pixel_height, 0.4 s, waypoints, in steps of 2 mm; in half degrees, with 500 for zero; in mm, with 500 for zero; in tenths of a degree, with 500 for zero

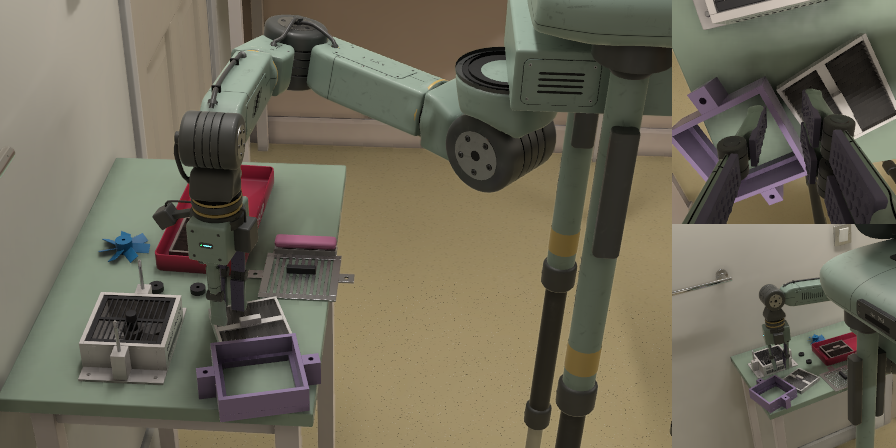R -150 868 1145, 0 100 0, 28 0 96, 26. Base. Camera 1690, 0 54 84, 100 0 0

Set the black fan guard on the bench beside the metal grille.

R160287418500594499503
